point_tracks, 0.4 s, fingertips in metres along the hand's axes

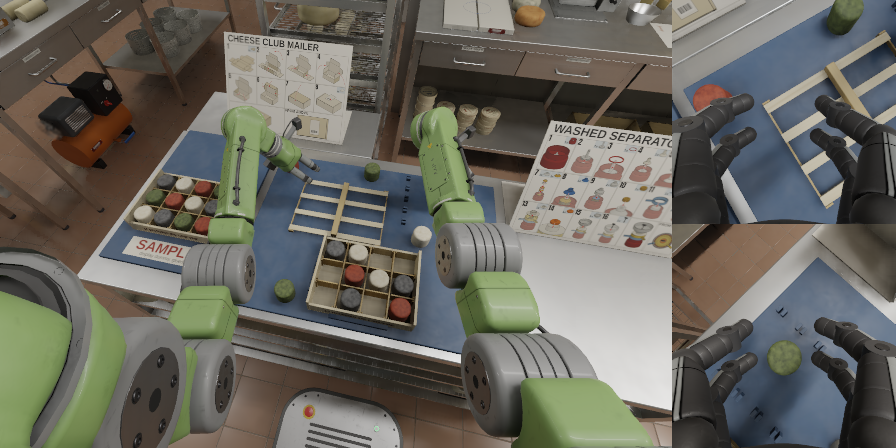R 319 -140 860, 46 22 86, 54 70 -47, 55, tips 19 -36 146, 18 36 147, -18 36 147, -18 -36 147. L -91 -158 861, 39 16 91, 71 58 -40, 55, tips 19 36 147, 18 -36 146, -18 -36 147, -18 35 147. Base. Head 12 56. Camera 747, 0 -56 -83
0: (443.0, 154.7, 0.757)
1: (440.4, 164.3, 0.878)
2: (459.9, 181.1, 0.843)
3 thumb: (0.019, -0.036, 0.146)
4 index: (0.018, 0.036, 0.147)
5 middle: (-0.018, 0.036, 0.147)
6 ring: (-0.018, -0.036, 0.147)
10: (278.4, 150.1, 0.752)
11: (311.5, 173.2, 0.846)
12: (293.5, 159.4, 0.876)
13 thumb: (0.019, 0.036, 0.147)
14 index: (0.018, -0.036, 0.146)
15 middle: (-0.018, -0.036, 0.147)
16 ring: (-0.018, 0.035, 0.147)
base: (0.000, 0.000, 0.000)
head: (0.208, 0.977)

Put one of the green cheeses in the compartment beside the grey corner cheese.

0: (443.0, 154.7, 0.757)
1: (440.4, 164.2, 0.878)
2: (459.9, 181.1, 0.843)
3 thumb: (0.019, -0.035, 0.146)
6 ring: (-0.018, -0.035, 0.147)
10: (274.7, 131.7, 0.799)
11: (302.3, 148.6, 0.909)
12: (279.3, 142.0, 0.925)
13 thumb: (0.019, 0.035, 0.147)
14 index: (0.018, -0.035, 0.146)
head: (0.211, 0.977)
